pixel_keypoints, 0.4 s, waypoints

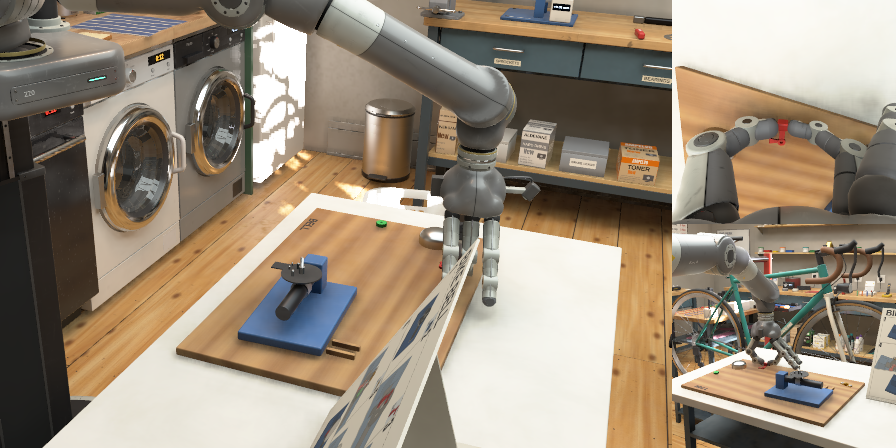R 207 68 1312, -4 91 41, -9 41 -91, 11, tips 0 -19 158, 30 124 157, 0 15 161, -30 124 157. Camera 1478, 4 -91 -42

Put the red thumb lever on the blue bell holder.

R635441494626540490627548497t500505497i500488509m500491496r500488509
